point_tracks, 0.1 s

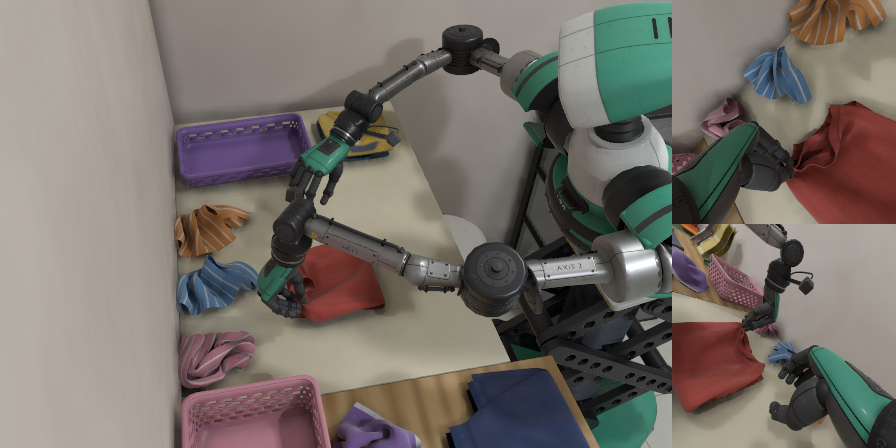R -41 -46 1355, -23 85 48, -63 25 -74, 35, tips 15 22 124, 21 72 125, 4 72 125, -12 72 121, -28 74 110. L -75 144 1230, 44 64 63, 90 -33 -29, 0, tips 15 -39 125, 20 -52 126, 4 -48 126, -13 -47 122, -27 -49 109. Base. Camera 1772, 0 -72 -69
0: (328.1, 149.3, 1.298)
1: (323.8, 198.3, 1.375)
2: (306.8, 204.0, 1.335)
3: (0.015, 0.022, 0.124)
4: (0.021, 0.072, 0.125)
5: (0.004, 0.072, 0.125)
6: (-0.012, 0.072, 0.121)
7: (-0.028, 0.074, 0.110)
10: (263.1, 260.4, 1.155)
11: (300.2, 297.0, 1.227)
12: (291.0, 300.2, 1.233)
13: (0.015, -0.039, 0.125)
14: (0.020, -0.052, 0.126)
15: (0.004, -0.048, 0.126)
16: (-0.013, -0.047, 0.122)
17: (-0.027, -0.049, 0.109)
base: (0.000, 0.000, 0.000)

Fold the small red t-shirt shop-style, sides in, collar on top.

0: (328.1, 149.3, 1.298)
1: (323.8, 198.3, 1.375)
2: (306.9, 204.1, 1.335)
4: (0.021, 0.071, 0.125)
5: (0.004, 0.071, 0.125)
6: (-0.013, 0.073, 0.121)
10: (262.4, 262.3, 1.158)
11: (300.1, 298.2, 1.230)
12: (291.0, 301.4, 1.236)
13: (0.017, -0.059, 0.118)
14: (0.020, -0.039, 0.121)
15: (0.005, -0.042, 0.123)
16: (-0.013, -0.048, 0.122)
17: (-0.027, -0.050, 0.109)
